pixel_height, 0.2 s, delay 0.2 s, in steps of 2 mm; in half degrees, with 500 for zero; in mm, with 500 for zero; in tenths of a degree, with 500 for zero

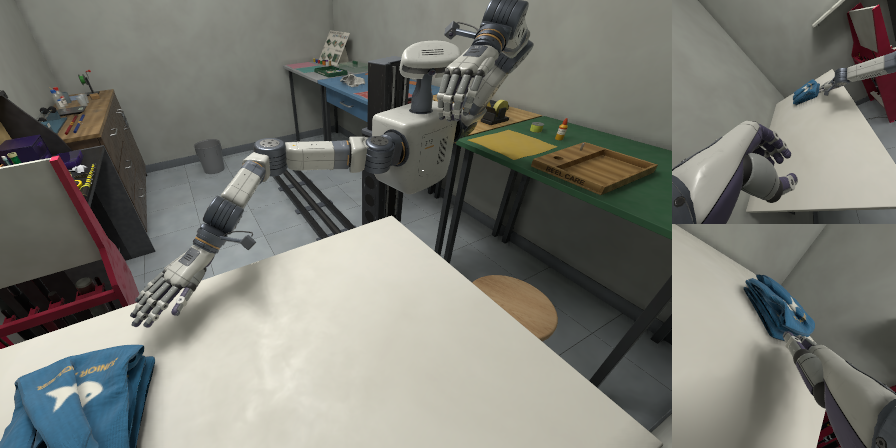R -355 556 474, -19 95 -24, -51 -30 -80, 29, tips 56 104 74, 27 143 97, 4 154 102, -18 144 98, -40 123 85. L 234 219 696, -17 97 -19, 68 25 69, 22, tips 15 -28 124, 21 -66 125, 4 -65 125, -13 -67 121, -28 -68 109. Base. Camera 1362, -3 58 81, 100 5 0

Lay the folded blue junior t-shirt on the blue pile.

R185308402512481507499t499500500i500500499m500500500r500500500l500500500 L449113571500500500501t500501500i500499500m500500500r500500500l500501500 B500500500
